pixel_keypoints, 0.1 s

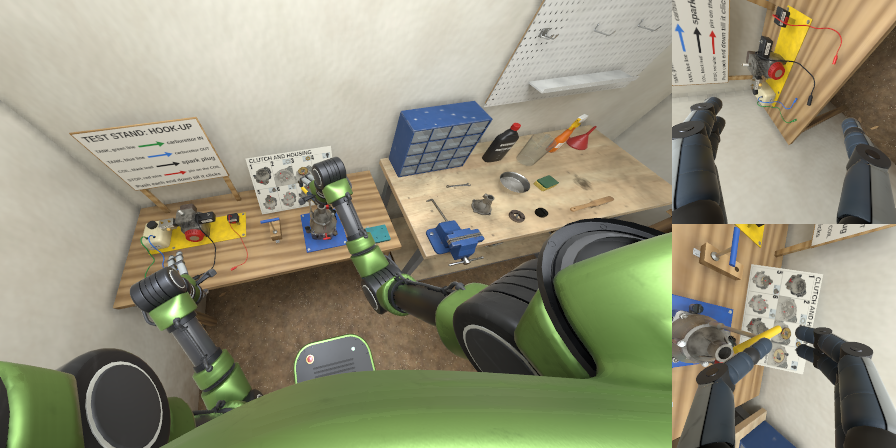R -108 -130 832, -52 -21 83, -37 -81 -44, 26, tips 0 -22 146, 12 21 146, -12 21 146. L -458 161 707, -46 -17 87, 39 84 38, 126, tips 0 75 145, 12 -74 147, -12 -74 147. Base. Head -12 58. Camera 1834, 0 -53 -85

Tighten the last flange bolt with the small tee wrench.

R498434536476449503471440502t500500500i500500500m500499500 L351599500 B500500500
